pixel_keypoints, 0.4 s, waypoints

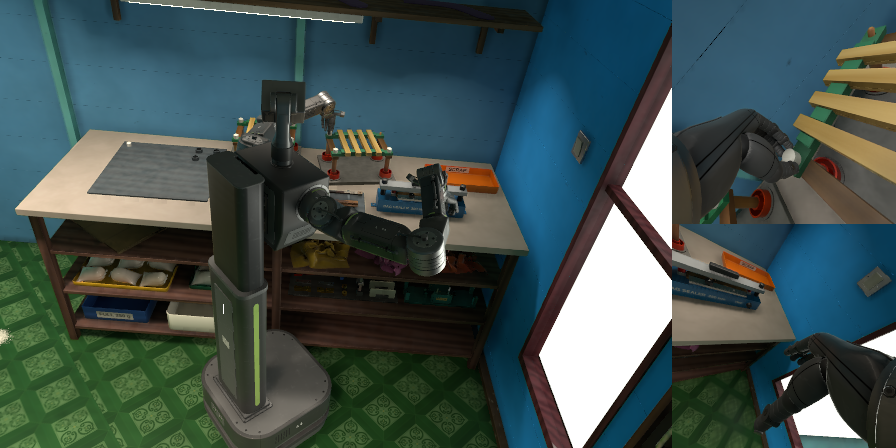R 325 -32 1616, -8 80 59, 78 -32 54, 81, tips 13 -10 103, 18 89 104, 3 90 105, -11 90 102, -24 88 86. L -26 -421 2281, -8 80 60, -21 57 -79, 15, tips 12 -24 105, 18 -52 106, 3 -52 105, -10 -46 102, -24 -47 92. Base. Camera 1184, 8 -80 -59

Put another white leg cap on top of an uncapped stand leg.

R608436500589491500610477500 L495319496492359494494353498t500504500i500496500m500496500r500497500l500497500 B500500500
